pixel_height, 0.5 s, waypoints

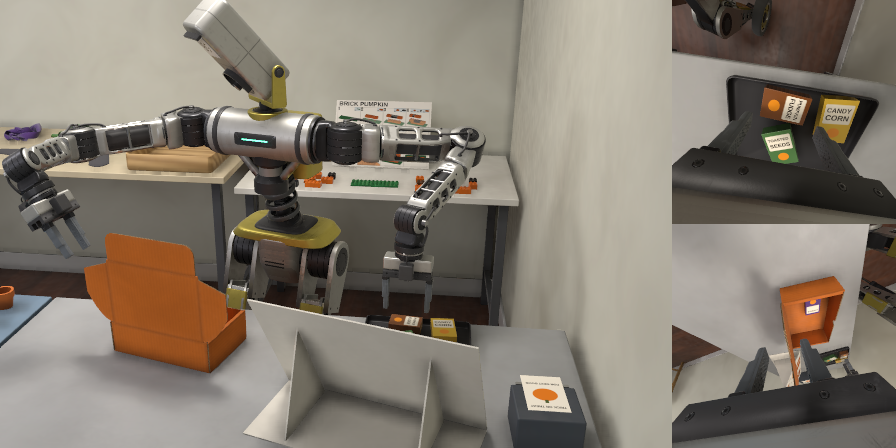R -568 606 1422, 51 84 -20, 35 1 94, 45. L 163 778 1482, -2 100 -6, 97 0 -23, 85. Base. Camera 853, 0 36 93, 100 0 0

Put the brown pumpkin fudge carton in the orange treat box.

R075247247 L404317038499501499500 B500500500
